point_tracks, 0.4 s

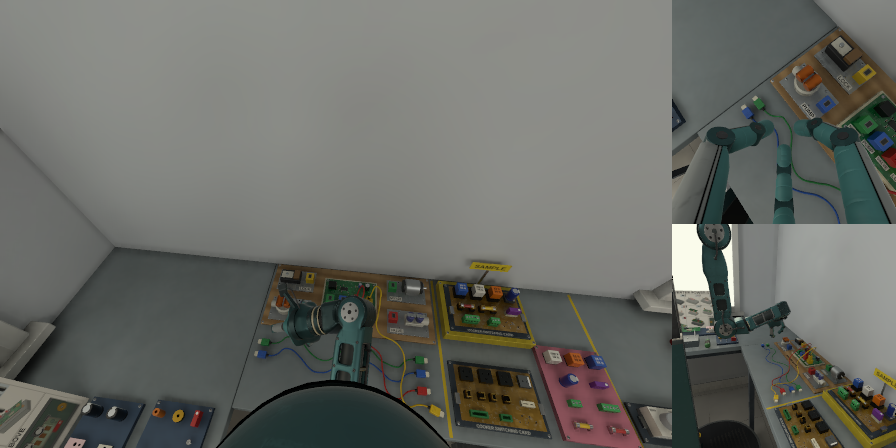R -113 263 722, -40 35 85, 90 -2 43, 28, tips 0 -23 153, 19 11 153, -19 11 152. Base. Camera 845, 0 -67 -74
0: (305.6, 321.7, 0.620)
1: (282.5, 325.6, 0.711)
2: (300.4, 322.3, 0.732)
3: (0.000, -0.023, 0.153)
4: (0.019, 0.011, 0.153)
5: (-0.019, 0.011, 0.152)
base: (0.000, 0.000, 0.000)

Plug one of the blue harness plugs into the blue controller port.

0: (299.0, 343.2, 0.631)
1: (264.4, 338.0, 0.703)
2: (280.3, 340.2, 0.730)
5: (-0.019, 0.011, 0.153)
